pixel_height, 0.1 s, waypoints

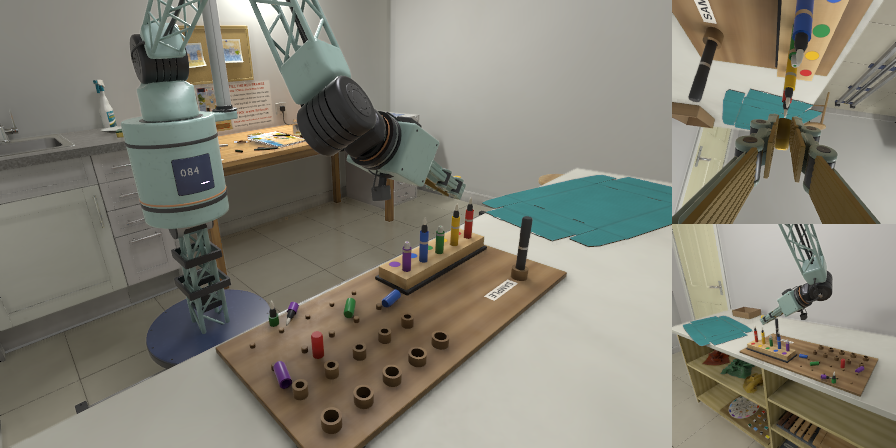R 217 256 773, 65 52 56, -65 0 76, 16. Base. Camera 440, -2 39 92, 100 5 0

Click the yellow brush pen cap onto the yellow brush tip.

R451188177501500498484 B500500500
